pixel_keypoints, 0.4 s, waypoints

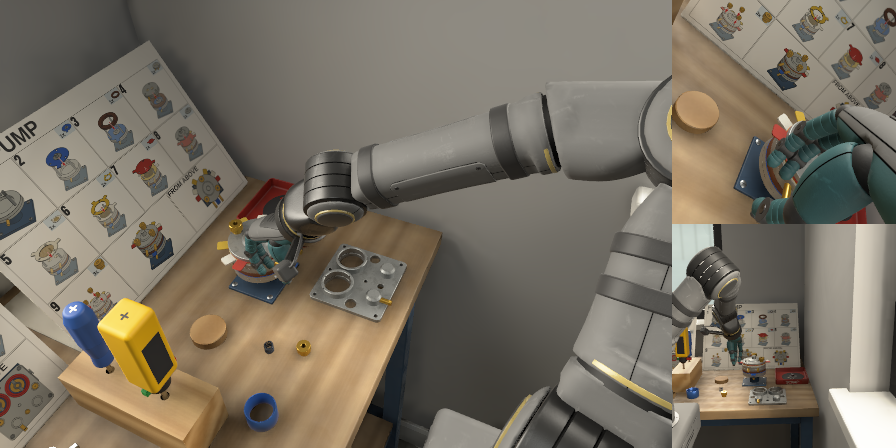R -82 63 702, 5 72 69, -78 -41 48, 25, tips 12 20 104, 20 58 105, 5 58 105. Base. Camera 638, -3 -72 -69

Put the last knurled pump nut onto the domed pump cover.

R459570501485652520449661483t500499500i500500500m500499500
